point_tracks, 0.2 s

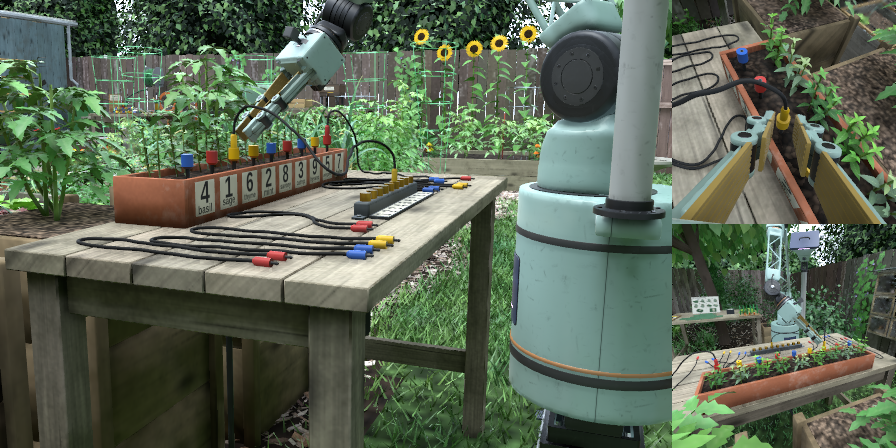R -176 -197 1431, -59 76 -26, -56 -15 82, 27. Camera 228, 1 -98 -18
0: (285.5, 86.0, 1.462)
1: (255.1, 127.8, 1.411)
2: (244.6, 126.9, 1.450)

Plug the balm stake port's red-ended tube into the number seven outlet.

0: (299.9, 72.5, 1.472)
1: (269.6, 114.4, 1.426)
2: (259.3, 113.2, 1.465)
